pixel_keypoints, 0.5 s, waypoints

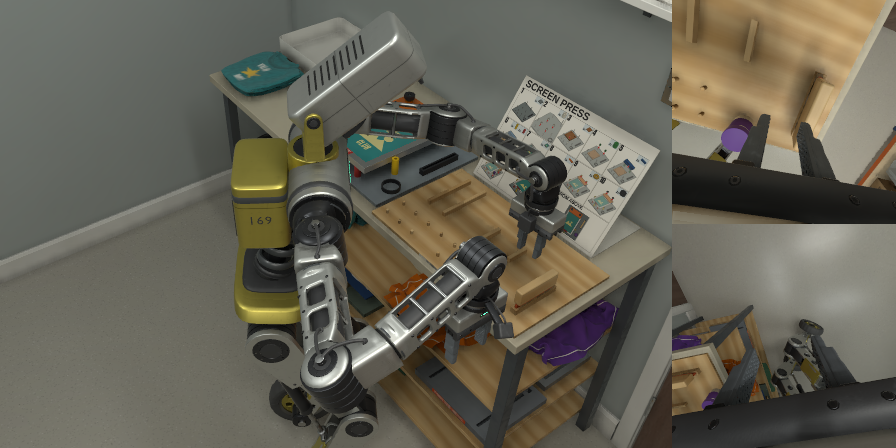R 226 213 1257, 0 75 66, -81 39 -44, 60. L 431 53 1610, 0 75 67, 65 51 -57, 32. Base. Camera 2051, -1 -75 -66

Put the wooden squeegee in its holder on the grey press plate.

R637611500645665500611696500 L712505483710576482692556484 B500500500
